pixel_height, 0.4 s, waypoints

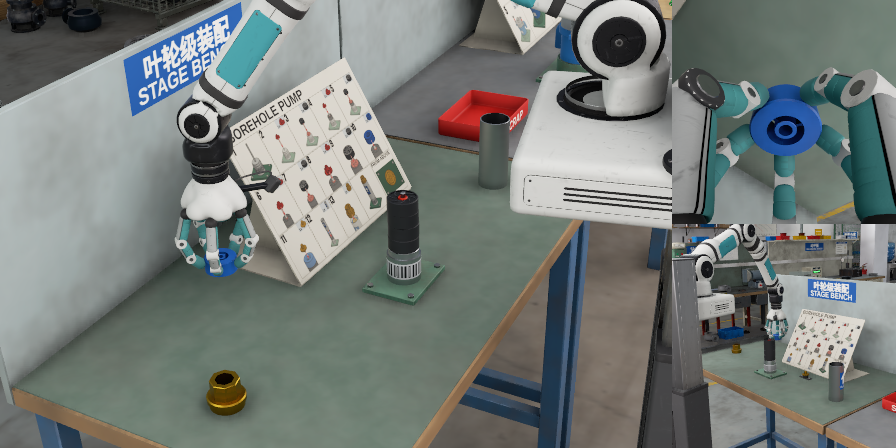R -231 839 1398, -1 100 0, -60 -1 -80, 48, tips 0 -32 146, 32 -11 146, 20 27 146, -18 25 146, -29 -9 146. Base. Camera 951, -2 49 87, 100 5 0

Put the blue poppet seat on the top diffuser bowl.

R296212171500500499485t500509497i486505494m492489495r509488494l515505494 B500500500
